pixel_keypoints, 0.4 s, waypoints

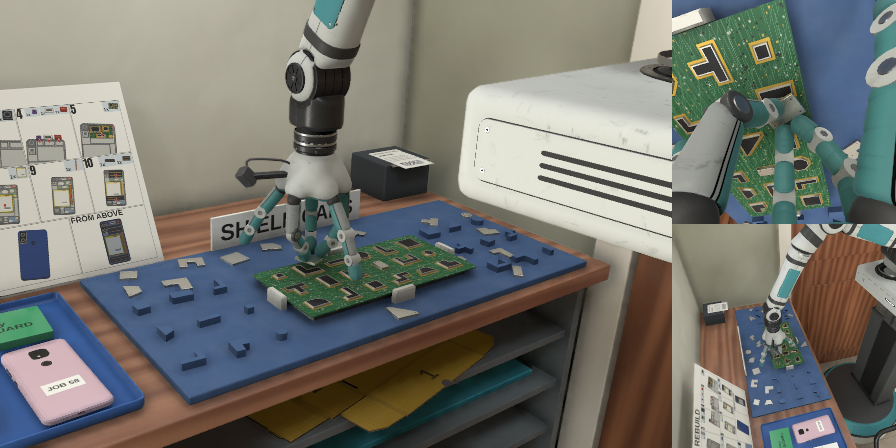R -37 37 1071, -5 93 36, 54 -28 79, 12, tips 0 -13 146, 96 -32 142, 8 12 146, -8 12 146, -95 -31 143. Base. Camera 474, 5 -93 -36

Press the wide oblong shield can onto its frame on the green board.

R497436466487559473498554461t500505498i496501502m498497499r502497499l504502502 B500500500
